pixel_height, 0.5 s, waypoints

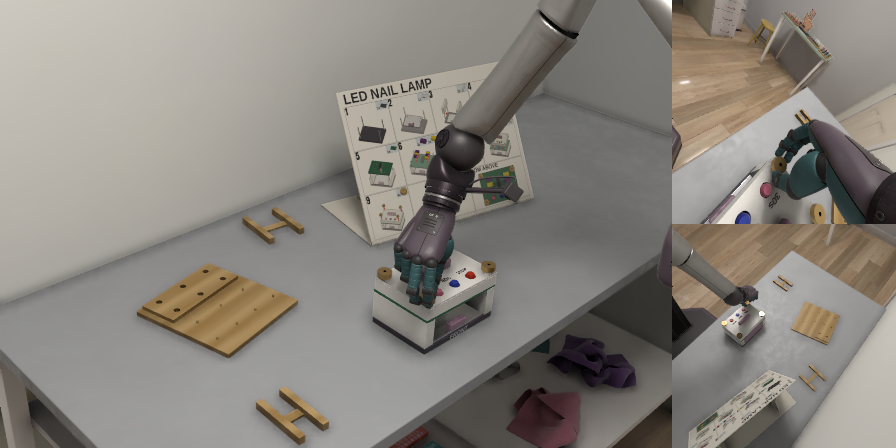R 171 783 1171, 0 100 0, -48 0 -88, 18, tips 14 29 124, 24 62 125, 6 62 124, -10 40 62, -21 39 56. Base. Camera 891, 2 49 87, 100 -3 0

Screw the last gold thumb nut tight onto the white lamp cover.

R428295107500609499485t502514497i499496499m500496499r500500496l500501497 B500500500
